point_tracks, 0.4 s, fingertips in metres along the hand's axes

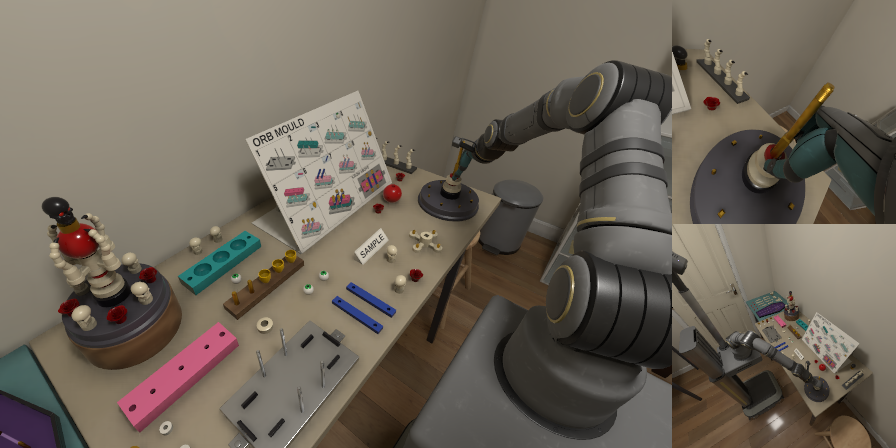R 338 -141 954, -30 65 69, 35 -60 72, 12, tips 14 22 105, 13 55 105, 6 38 53. Base. Camera 1400, 0 -77 -64
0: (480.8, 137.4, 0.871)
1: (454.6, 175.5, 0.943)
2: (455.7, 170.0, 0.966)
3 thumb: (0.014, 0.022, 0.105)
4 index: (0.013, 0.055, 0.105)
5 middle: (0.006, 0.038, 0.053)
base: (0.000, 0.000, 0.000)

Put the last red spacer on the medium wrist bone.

0: (481.0, 137.4, 0.871)
1: (454.7, 176.0, 0.941)
2: (456.0, 169.7, 0.967)
3 thumb: (0.014, 0.019, 0.105)
4 index: (0.013, 0.057, 0.105)
